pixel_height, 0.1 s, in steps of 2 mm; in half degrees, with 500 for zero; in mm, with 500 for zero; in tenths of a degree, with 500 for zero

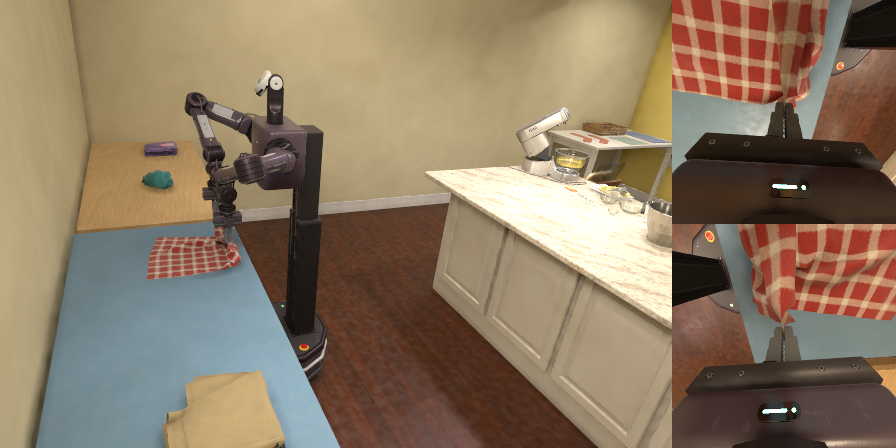R -488 918 1998, 0 100 0, -92 0 -38, 2. L -378 919 1740, 0 100 0, 92 0 39, 2. Base. Camera 1846, 3 42 91, 100 -8 0

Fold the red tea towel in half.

R212219444500500499498 L223247444500500500499 B500500500
